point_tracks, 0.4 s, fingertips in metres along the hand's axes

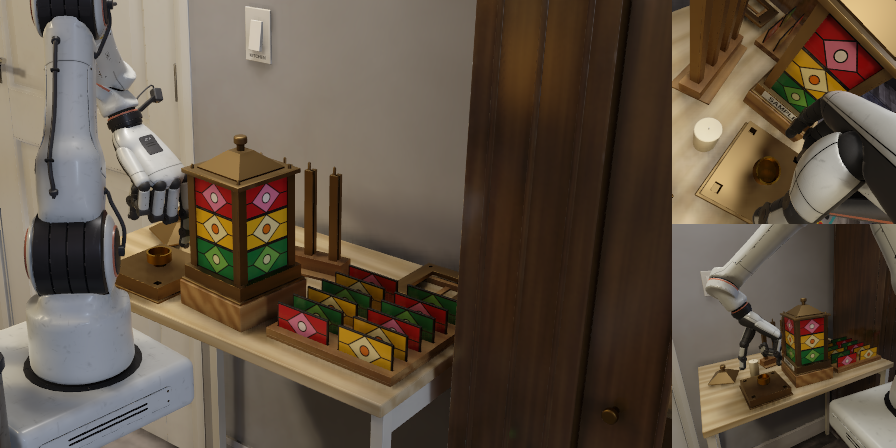R -337 0 1940, -14 88 46, 78 38 -50, 78, tips 21 0 177, 22 136 178, 9 62 106, -14 57 94, -30 55 85. Base. Camera 850, 1 -93 -38
0: (161.2, 166.1, 1.885)
1: (139.9, 213.5, 1.964)
2: (175.6, 233.1, 1.916)
3 thumb: (0.021, 0.000, 0.177)
4 index: (0.022, 0.136, 0.178)
5 middle: (0.009, 0.062, 0.106)
6 ring: (-0.014, 0.057, 0.094)
7 little: (-0.030, 0.055, 0.085)
base: (0.000, 0.000, 0.000)

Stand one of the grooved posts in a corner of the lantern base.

0: (164.6, 143.5, 1.890)
1: (145.8, 196.6, 1.954)
2: (175.7, 207.4, 1.929)
3 thumb: (0.021, 0.020, 0.177)
4 index: (0.022, 0.115, 0.178)
5 middle: (0.009, 0.061, 0.106)
6 ring: (-0.014, 0.057, 0.093)
